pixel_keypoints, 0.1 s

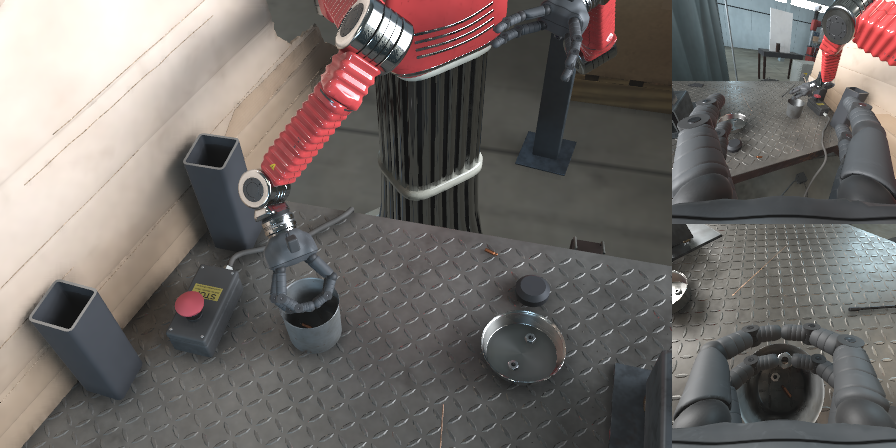R -40 154 1260, 37 93 -3, -91 35 -22, 0, tips 18 -9 130, 18 4 130, -18 15 130, -18 -14 130. L 364 -320 1311, -63 67 -38, -77 -51 38, 126, tips 18 74 147, 18 -74 147, -18 -74 147, -18 74 147. Camera 1199, -10 -64 -77

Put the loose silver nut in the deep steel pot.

R456536497480629504468635504t500502499i500497499m500497499r500503499 L727187500
